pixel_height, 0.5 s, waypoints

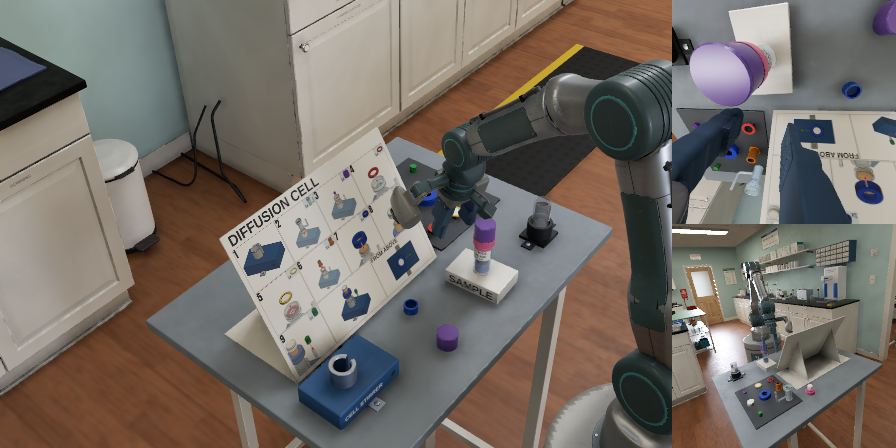R 147 1024 1199, -15 95 26, -86 0 -51, 51. Base. Camera 1146, -3 64 77, 100 5 0

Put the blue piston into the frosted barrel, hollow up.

R403296051500472501500 B500500500
